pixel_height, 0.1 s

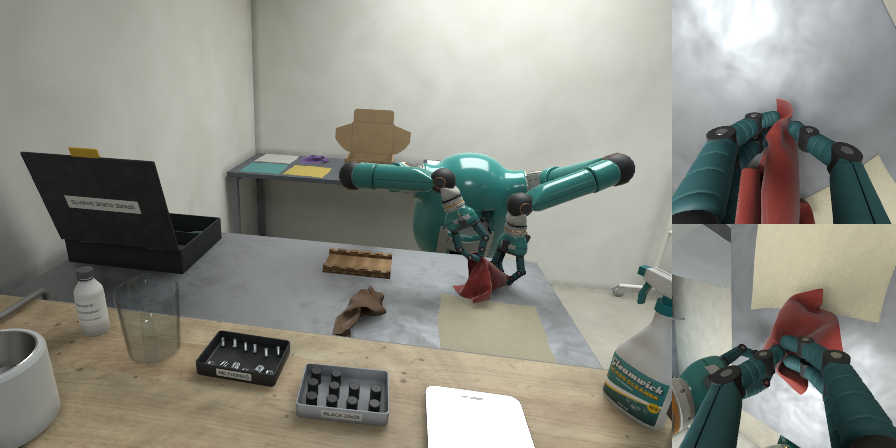R 420 508 1117, 46 84 -29, -87 48 2, 0, tips 0 -8 145, 12 5 147, -12 6 145. L 537 605 1166, 0 100 -1, 56 -1 -83, 8, tips 0 13 145, 12 -12 146, -12 -12 146. Base. Camera 621, 1 36 93, 100 -3 0

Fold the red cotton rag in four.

R476254113t500505497i500495498m500498499 L505278014500500500492t500494500i500506500m500507500 B500500500
